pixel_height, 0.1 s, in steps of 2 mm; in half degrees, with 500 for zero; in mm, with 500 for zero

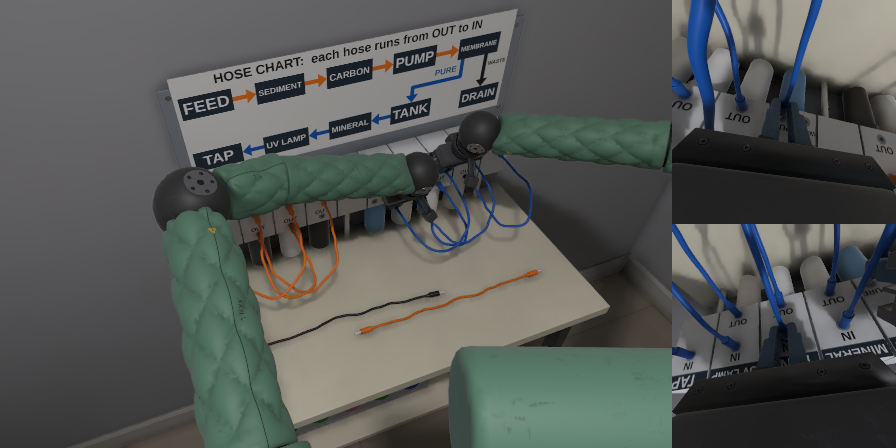R 249 835 1015, -18 85 49, -94 0 -34, 12. L 123 897 954, -15 87 48, -93 4 -36, 12. Camera 1827, -2 71 70, 100 3 0

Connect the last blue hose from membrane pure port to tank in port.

R443167493495500498489 L393202463497500499488
